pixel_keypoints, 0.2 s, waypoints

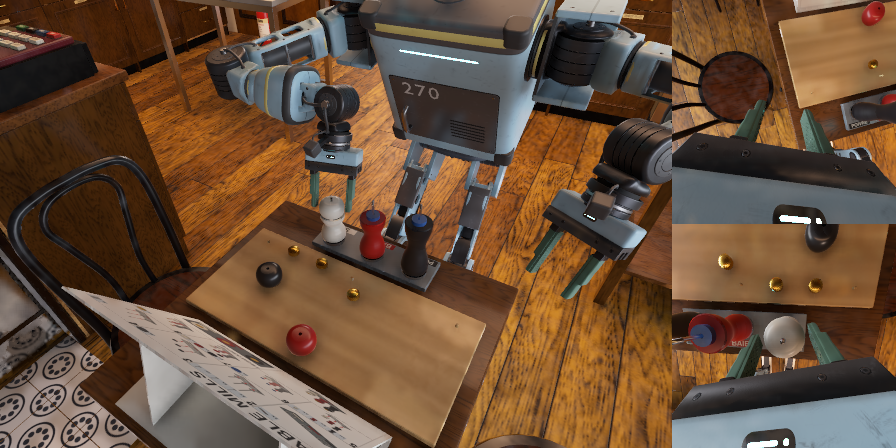R -9 -45 885, -5 92 39, -95 -16 25, 65. L 323 80 615, -37 84 41, -53 -55 65, 50. Base. Camera 1430, -5 -75 -66

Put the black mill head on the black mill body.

R497366476513456477474447477 L763476500 B500500500
